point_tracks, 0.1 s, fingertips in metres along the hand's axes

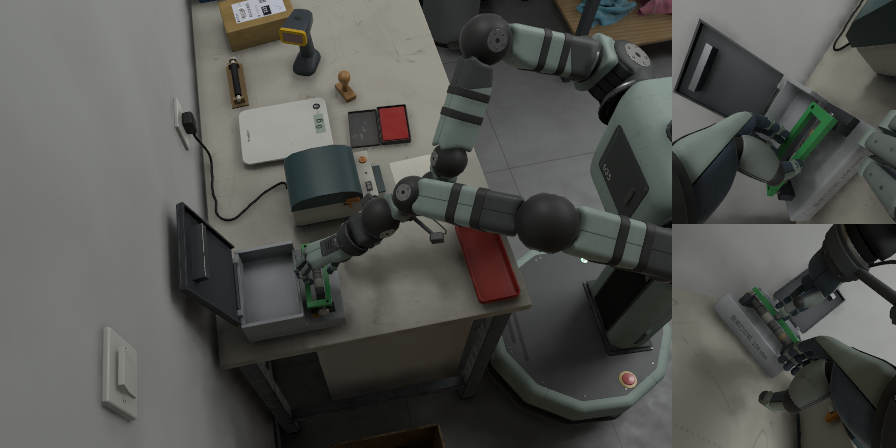R 49 44 1256, -38 58 72, -88 3 -48, 43, tips 13 11 104, 18 68 105, 3 66 105, -10 68 102. L -30 92 1183, -6 60 79, 99 -7 13, 37, tips 13 -22 103, 18 -70 106, 4 -72 106, -11 -60 102. Base. Camera 1153, -8 -50 -86
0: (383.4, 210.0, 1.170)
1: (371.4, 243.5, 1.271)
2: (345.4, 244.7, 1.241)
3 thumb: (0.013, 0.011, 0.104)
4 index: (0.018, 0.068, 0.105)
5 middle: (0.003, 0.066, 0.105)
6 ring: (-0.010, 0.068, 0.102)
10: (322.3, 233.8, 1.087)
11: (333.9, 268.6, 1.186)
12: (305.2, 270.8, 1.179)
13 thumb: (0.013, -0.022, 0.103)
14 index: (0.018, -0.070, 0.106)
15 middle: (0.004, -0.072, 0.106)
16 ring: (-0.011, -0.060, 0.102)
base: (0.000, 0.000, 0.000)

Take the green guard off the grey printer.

0: (383.7, 210.2, 1.170)
1: (371.8, 243.6, 1.272)
2: (345.6, 245.0, 1.241)
5 middle: (0.003, 0.067, 0.105)
10: (322.2, 235.2, 1.090)
11: (330.1, 270.0, 1.188)
12: (308.9, 271.7, 1.183)
13 thumb: (0.017, -0.058, 0.086)
14 index: (0.017, -0.043, 0.099)
15 middle: (0.004, -0.051, 0.101)
